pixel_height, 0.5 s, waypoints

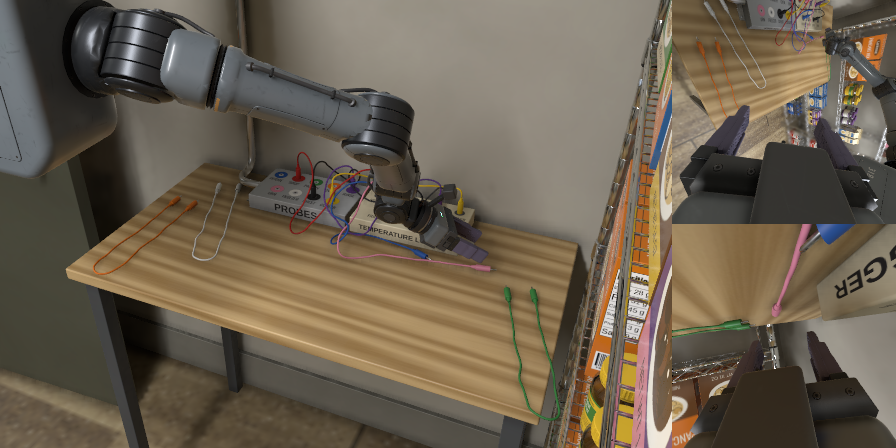R 292 780 1122, 87 50 0, 1 -1 100, 64. L -492 471 1291, 68 68 -26, 48 -69 -55, 94. Base. Camera 844, 0 54 84, 100 0 0

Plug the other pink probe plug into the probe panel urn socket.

R476249052499500500500 L098076373500500500500 B500500500
